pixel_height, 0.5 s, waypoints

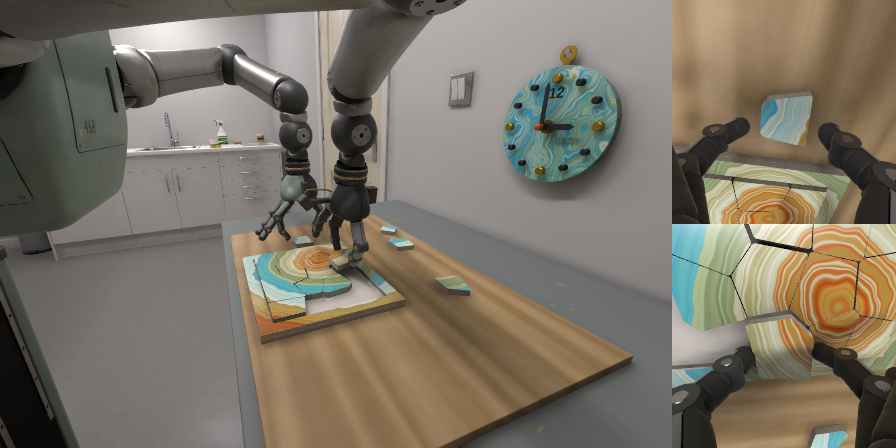R 12 243 554, -7 99 13, -45 -15 88, 45, tips 0 -33 145, 23 91 137, 0 30 147, -23 91 137. L -94 256 721, 0 100 -1, 90 1 44, 56, tips 0 38 145, 23 -101 131, 0 -36 147, -23 -103 129. Base. Camera 305, -1 31 95, 100 2 0

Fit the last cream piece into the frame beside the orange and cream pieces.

R344255055499499502485t500504499i500500500m500494498r500500500 L300231049500500500501t500501500i500498498m500500500r500500500 B500500500
